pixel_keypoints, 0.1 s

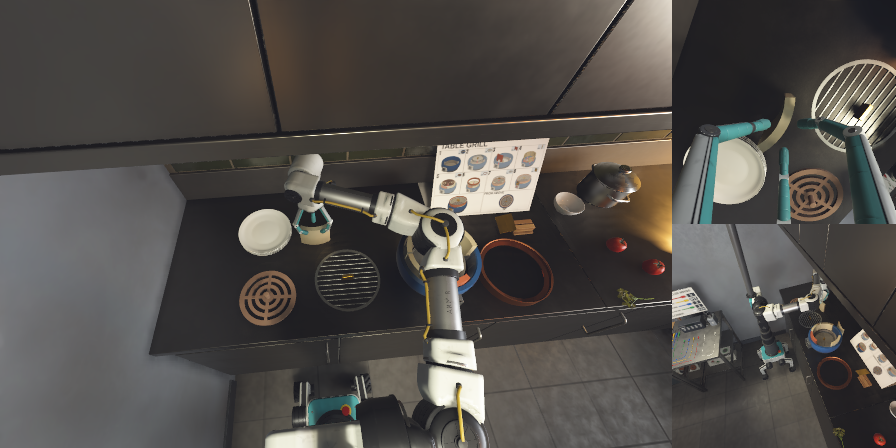R -77 13 996, 1 55 83, 10 83 -55, 47, tips 0 -30 199, 26 15 200, -26 15 199. Base. Head -6 56. Camera 1853, 0 -55 -83

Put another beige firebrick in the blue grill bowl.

R476479521478499516478519522t500505500i495498499m505497499 B500500500 E500500
